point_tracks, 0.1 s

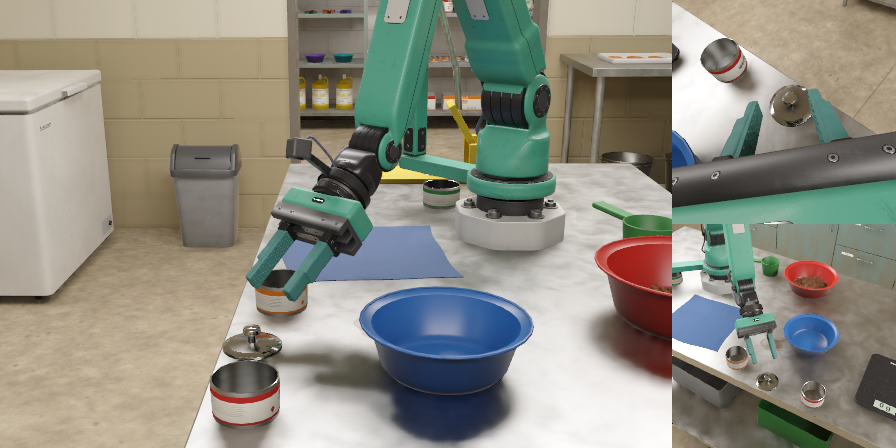R -70 67 937, -54 73 -41, -74 -20 64, 50. Camera 413, -1 -95 -30
0: (331.3, 205.3, 0.986)
1: (295.8, 289.0, 0.915)
2: (253.1, 274.2, 0.959)

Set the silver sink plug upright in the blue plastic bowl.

0: (328.5, 208.6, 0.984)
1: (292.8, 293.2, 0.913)
2: (250.2, 278.1, 0.958)
